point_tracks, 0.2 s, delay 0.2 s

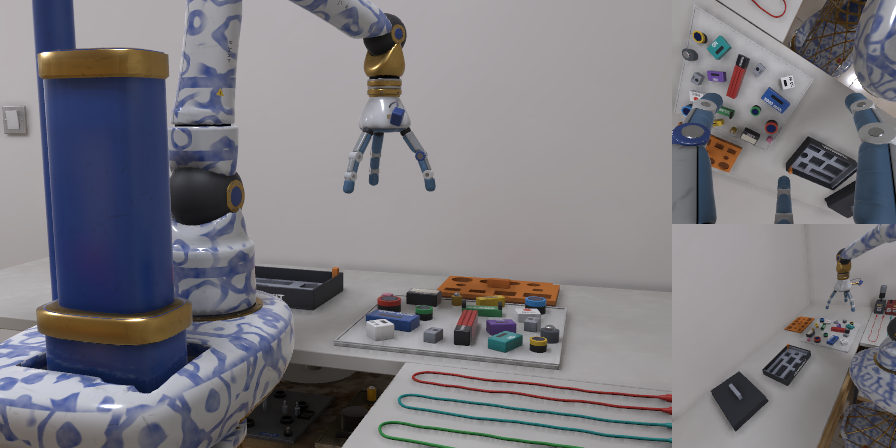R 85 -73 1256, 1 99 15, -94 -5 34, 142, tips 0 -82 147, 71 41 147, -71 41 147. Base. Camera 401, -1 -99 -15
0: (383.4, 112.5, 1.238)
1: (428.5, 182.8, 1.228)
2: (339.8, 180.4, 1.284)
3: (0.000, -0.082, 0.147)
4: (0.071, 0.041, 0.147)
5: (-0.071, 0.041, 0.147)
base: (0.000, 0.000, 0.000)

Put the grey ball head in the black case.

0: (425.4, 131.0, 1.231)
1: (461.7, 202.8, 1.210)
2: (389.1, 197.7, 1.288)
3: (0.000, -0.067, 0.147)
4: (0.058, 0.034, 0.147)
5: (-0.059, 0.034, 0.147)
